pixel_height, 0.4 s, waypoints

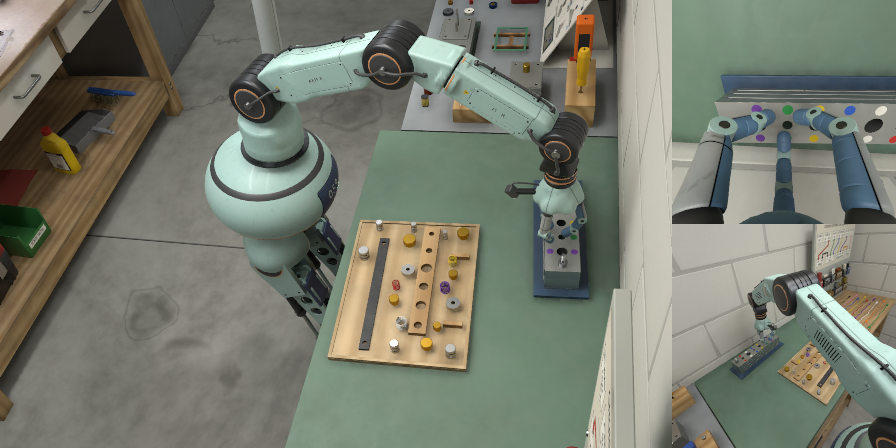R 264 1175 1011, -1 100 0, 64 1 77, 24, tips 0 -20 146, 18 10 146, -17 10 147. Base. Camera 1270, -12 72 68, 99 16 0

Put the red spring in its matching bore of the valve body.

R479248086500500500501t500500500i500500500m500500500 B500500500
